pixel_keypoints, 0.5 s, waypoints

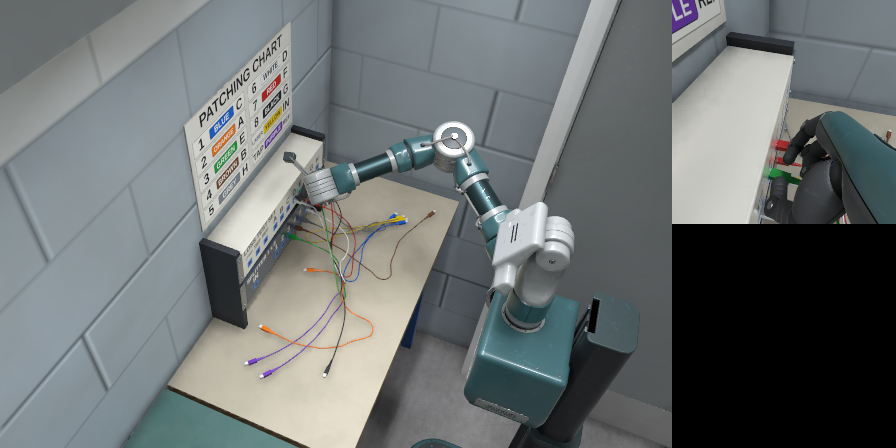R -84 -83 1645, -47 40 79, 51 -60 61, 7, tips 20 32 107, 18 63 108, 7 45 63, -10 43 56, -22 42 51. Base. Camera 1345, 4 -69 -72

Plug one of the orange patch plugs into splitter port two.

R496424470473460473477453470t499500500i499499500m500499506r500497505l500498505 B500500500
